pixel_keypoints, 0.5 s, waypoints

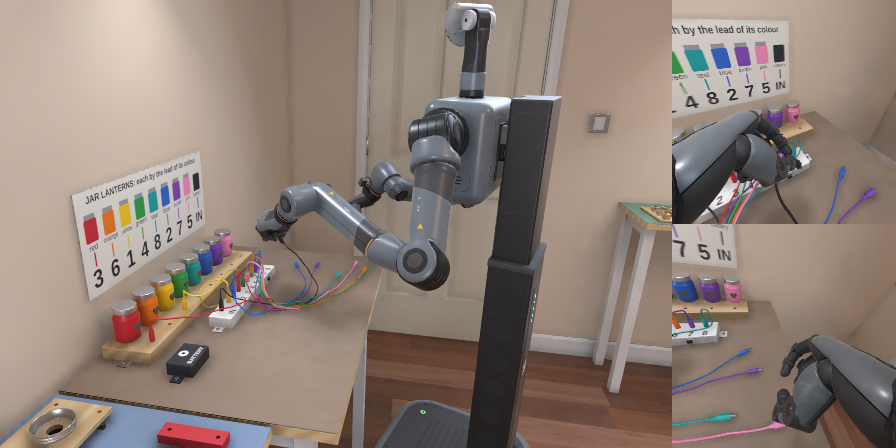R 32 24 1528, -21 98 -4, -67 -11 73, 8, tips 17 29 108, 25 64 109, 6 44 75, -13 40 66. L -160 35 1338, 15 62 77, 94 15 -30, 0, tips 24 -45 121, 25 -63 124, 6 -35 75, -12 -33 68. Base. Camera 617, 1 -95 -31

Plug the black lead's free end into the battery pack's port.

R532483467534538493527535492t500500500i500501499m500500500r500500500 L397483380408544371400542368t501490495i500508497m500500500r500500500 B500500500
